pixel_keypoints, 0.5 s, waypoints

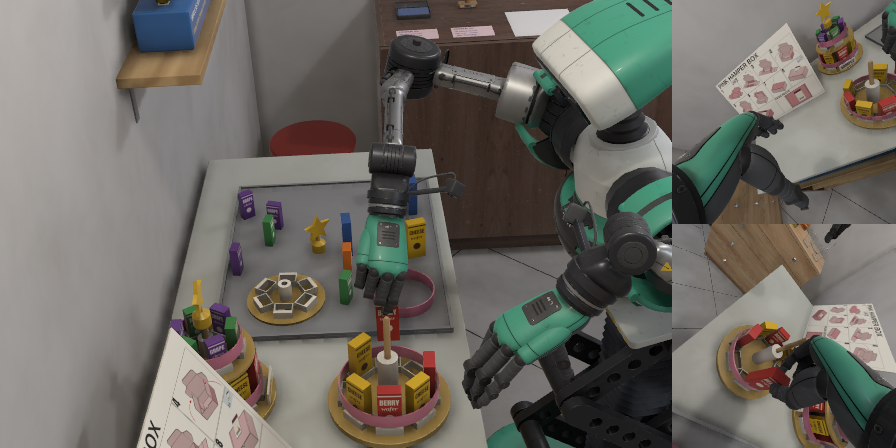R 75 121 1334, -14 81 58, 1 58 -81, 6, tips 19 32 125, 18 62 125, 7 44 74, -10 40 66, -21 39 59. L 221 185 1028, 6 82 57, 99 -13 8, 96, tips 15 12 123, 21 -106 124, 4 -106 125, -13 -107 122, -28 -104 102. Base. Camera 1009, -6 -82 -57

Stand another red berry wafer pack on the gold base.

R561542499547625498547638501t500503499i500496499m500500500l500500500 L687612501 B500500500
